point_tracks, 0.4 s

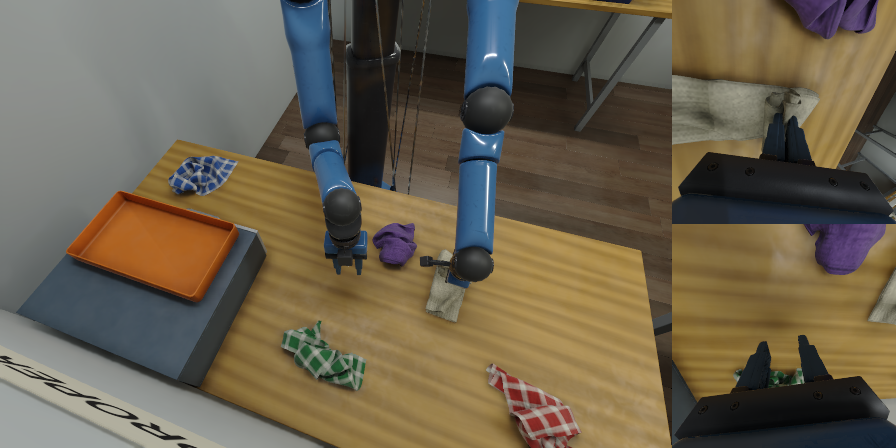R 32 110 827, 9 64 76, 99 1 -13, 40. L 325 123 904, 18 18 97, 32 -94 11, 8. Base. Camera 885, -4 -54 -84
0: (344.5, 237.6, 0.736)
1: (336.0, 266.5, 0.831)
2: (359.8, 267.1, 0.823)
10: (462.1, 265.6, 0.788)
11: (454.9, 263.0, 0.906)
12: (452.1, 272.6, 0.903)
base: (0.000, 0.000, 0.000)

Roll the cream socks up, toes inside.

10: (462.7, 265.7, 0.786)
11: (456.8, 256.6, 0.907)
12: (450.3, 280.4, 0.898)
